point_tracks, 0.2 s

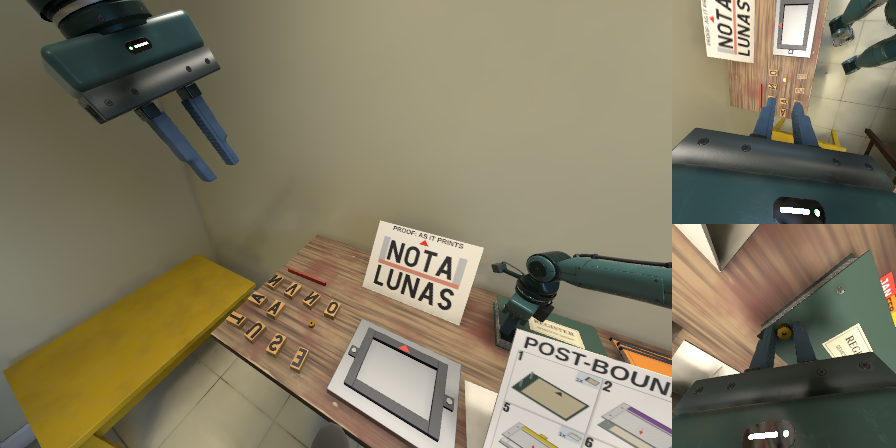R 456 267 589, -1 85 53, 82 -30 49, 25. L -140 -71 260, 32 70 64, -55 69 -47, 24. Base. Camera 592, 0 -84 -54
0: (529.7, 293.7, 0.525)
1: (504.4, 329.1, 0.578)
2: (511.9, 320.2, 0.600)
10: (116.4, 33.1, 0.183)
11: (198.9, 172.3, 0.250)
12: (229.2, 151.2, 0.270)
base: (0.000, 0.000, 0.000)

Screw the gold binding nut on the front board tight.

0: (529.3, 293.3, 0.526)
1: (506.4, 330.1, 0.576)
2: (509.5, 318.6, 0.604)
10: (116.6, 33.2, 0.183)
11: (199.0, 172.4, 0.250)
12: (229.3, 151.3, 0.270)
